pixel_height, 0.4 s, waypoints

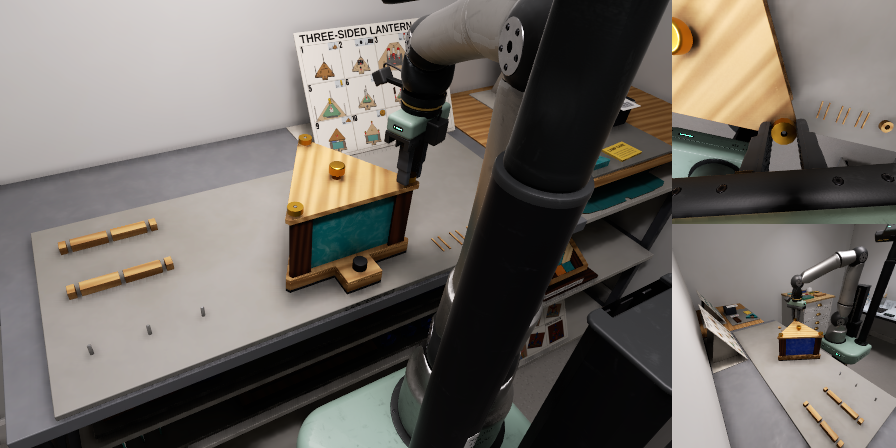R 153 470 722, 0 100 0, 67 0 74, 25. Base. Camera 660, 4 63 77, 100 -6 0

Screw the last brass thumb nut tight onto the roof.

R408172190500606500490 B500500500
